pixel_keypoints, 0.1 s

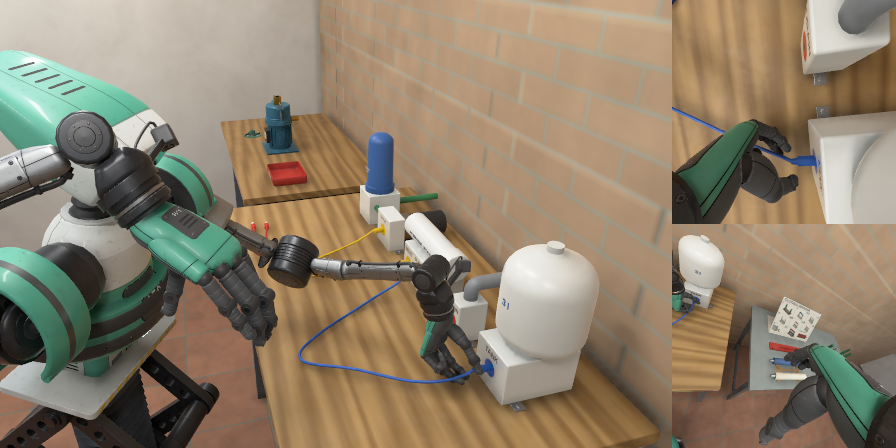R -130 99 601, 1 89 45, 97 11 -23, 96, tips 15 -12 123, 21 106 124, 4 106 125, -13 107 122, -28 104 102. L 260 290 1067, 60 78 -18, 42 -50 -76, 34, tips 15 -23 124, 24 -71 126, 6 -72 125, -10 -40 65, -22 -39 57. Base. Camera 793, -1 -89 -45

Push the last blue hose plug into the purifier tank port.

R369487500 L593645501639714503624725499t500499500i499502499m500502500r500500501l501500502 B500500500
